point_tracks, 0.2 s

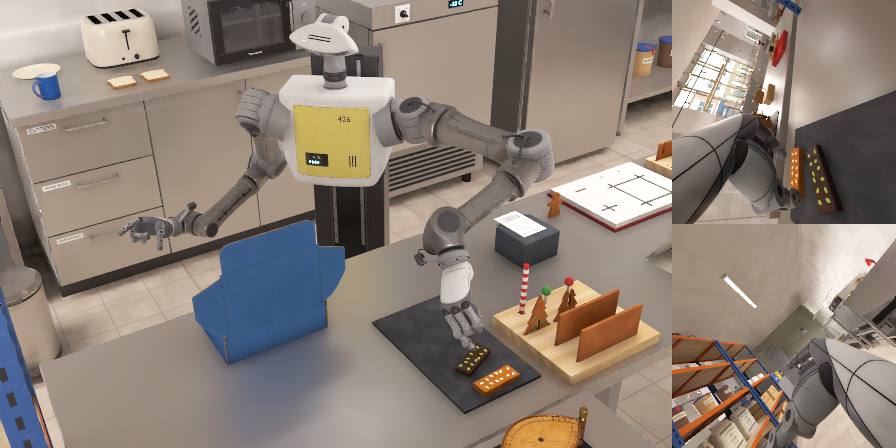R -589 45 2231, -8 48 -88, -95 -30 -8, 74, tips 9 -10 133, 17 112 134, 7 48 80, -11 44 71. L 283 230 1522, 50 84 20, 35 -41 84, 29, tips 13 -19 134, 17 -83 136, 6 -47 80, -11 -43 71. Base. Camera 1897, -4 -86 -50
0: (151.7, 219.2, 2.336)
1: (155.0, 242.6, 2.234)
2: (124.8, 233.3, 2.227)
3: (0.009, -0.010, 0.133)
4: (0.017, 0.112, 0.134)
5: (0.007, 0.048, 0.080)
6: (-0.011, 0.044, 0.071)
10: (444.9, 286.8, 1.498)
11: (474.6, 328.3, 1.543)
12: (470.1, 341.2, 1.502)
13: (0.013, -0.019, 0.134)
14: (0.017, -0.083, 0.136)
15: (0.006, -0.047, 0.080)
16: (-0.011, -0.043, 0.071)
base: (0.000, 0.000, 0.000)

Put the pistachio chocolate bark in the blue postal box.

5: (0.007, 0.047, 0.080)
6: (-0.010, 0.043, 0.072)
10: (447.5, 283.9, 1.507)
11: (477.2, 328.3, 1.543)
12: (469.0, 340.2, 1.504)
13: (0.014, -0.019, 0.134)
